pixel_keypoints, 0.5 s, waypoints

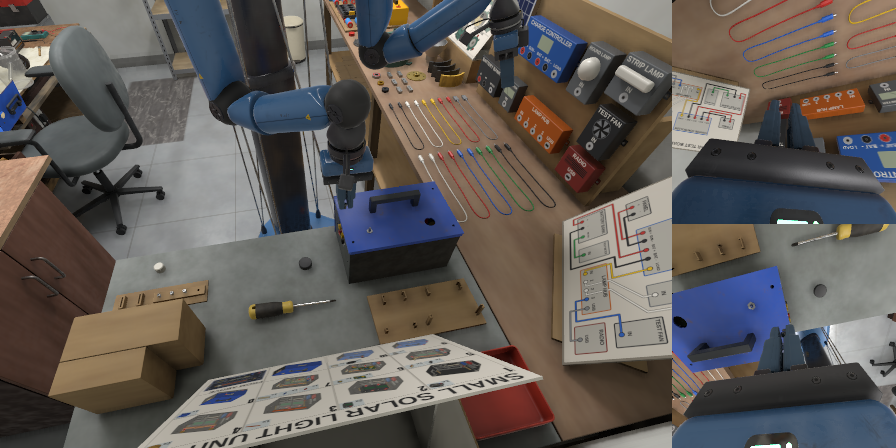R 20 -50 705, 0 65 76, -99 12 -10, 8. L 440 -369 841, 36 69 62, 33 -72 61, 16. Base. Camera 726, -1 -64 -76

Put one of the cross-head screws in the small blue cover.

R570354530565422531559427523 L667210500 B500500500
